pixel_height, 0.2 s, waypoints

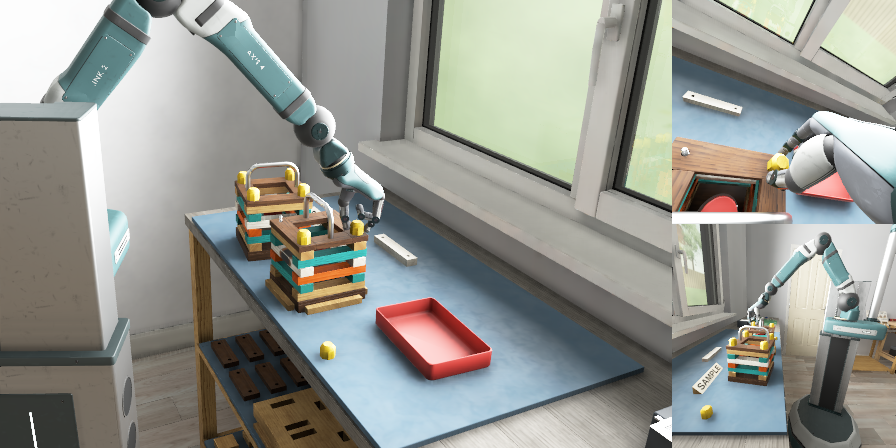R 60 539 1302, -12 98 17, 99 11 4, 13, tips 14 27 125, 15 66 126, 7 43 74. Base. Camera 714, 1 38 92, 100 -3 0

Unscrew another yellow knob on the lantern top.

R357224175505509499487t501503499i500496499m500500500 B500500500
